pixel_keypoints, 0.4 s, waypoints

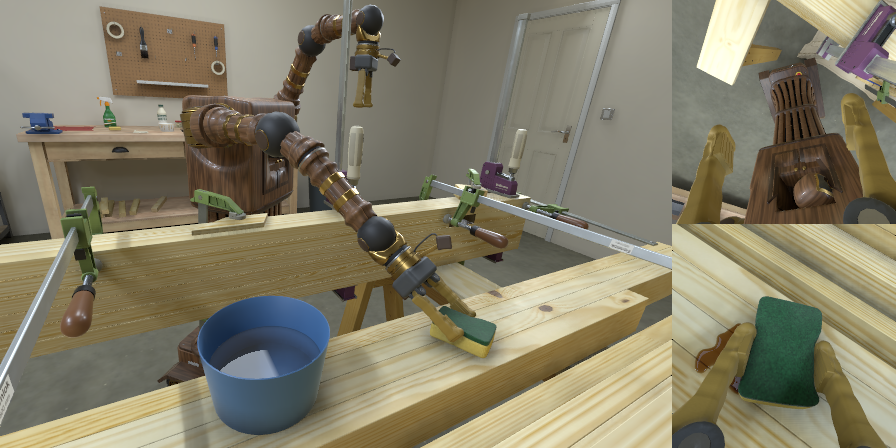R 212 169 592, 65 71 -29, -60 24 -76, 53. L 80 -350 991, -5 94 35, -30 31 -90, 100. Camera 1187, 6 -94 -34

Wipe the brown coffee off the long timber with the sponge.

R583552571634612569622635582 L530250500521318500531319500
